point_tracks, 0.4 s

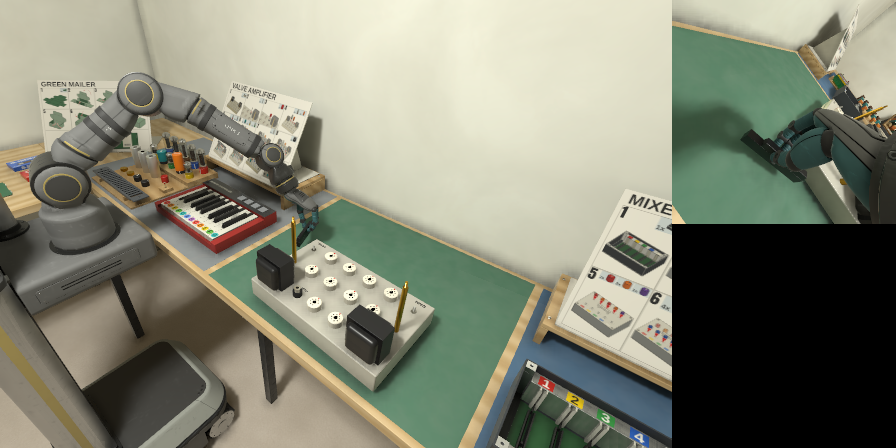R -83 4 969, -4 83 56, 89 28 -35, 5, tips 12 32 105, 19 49 105, 4 51 107. Base. Camera 610, 5 -83 -56
0: (305.8, 187.0, 0.903)
1: (302.4, 223.1, 0.974)
2: (309.8, 225.5, 0.965)
3: (0.012, 0.032, 0.105)
4: (0.019, 0.049, 0.105)
5: (0.004, 0.051, 0.107)
base: (0.000, 0.000, 0.000)

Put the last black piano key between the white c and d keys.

0: (263.7, 161.3, 0.930)
1: (263.7, 198.3, 1.001)
2: (269.0, 200.3, 0.993)
3: (0.014, 0.056, 0.094)
4: (0.017, 0.036, 0.100)
5: (0.004, 0.043, 0.104)
